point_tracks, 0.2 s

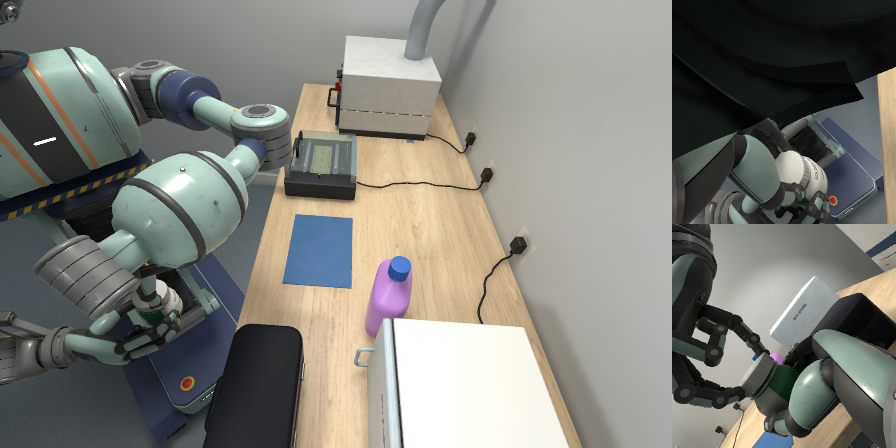R -309 146 536, 62 -54 57, 78 48 -40, 53, tips 15 12 124, 23 81 126, 5 80 125, -10 43 56. L -304 110 498, -8 67 74, 60 63 -50, 43, tips 19 -18 124, 24 -75 126, 5 -76 125, -10 -44 56. Camera 697, 5 -67 -74
0: (85.2, 359.9, 0.467)
1: (148.3, 293.9, 0.550)
2: (171.2, 318.5, 0.521)
3: (0.015, 0.012, 0.124)
4: (0.023, 0.081, 0.126)
5: (0.005, 0.080, 0.125)
6: (-0.010, 0.043, 0.056)
10: (116.1, 245.0, 0.409)
11: (155.0, 304.6, 0.482)
12: (143.8, 276.3, 0.514)
13: (0.019, -0.018, 0.124)
14: (0.024, -0.075, 0.126)
15: (0.005, -0.076, 0.125)
16: (-0.010, -0.044, 0.056)

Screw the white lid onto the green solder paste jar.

0: (86.3, 358.3, 0.469)
1: (150.8, 294.9, 0.549)
2: (169.4, 314.1, 0.526)
3: (0.017, 0.059, 0.108)
4: (0.022, 0.055, 0.120)
5: (0.005, 0.056, 0.117)
10: (114.9, 245.0, 0.408)
11: (150.1, 302.3, 0.483)
12: (148.3, 278.0, 0.511)
13: (0.015, -0.063, 0.106)
14: (0.022, -0.051, 0.119)
15: (0.006, -0.052, 0.116)
